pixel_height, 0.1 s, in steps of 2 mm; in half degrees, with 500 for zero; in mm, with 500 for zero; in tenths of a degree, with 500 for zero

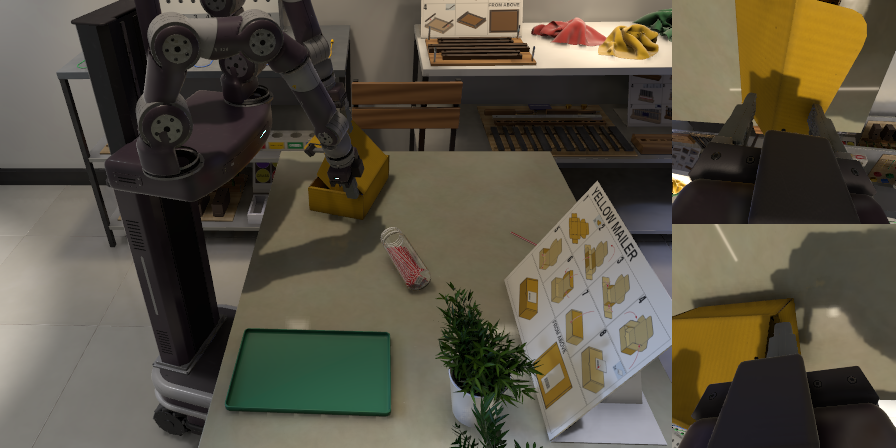R 20 794 1296, 21 94 26, -32 32 -89, 0. L -22 684 1449, 21 98 6, -92 17 35, 70. Base. Camera 1628, -2 57 82, 100 3 0

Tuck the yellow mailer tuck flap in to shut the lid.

R351194413499500500500 L334134463500500500500 B500500500
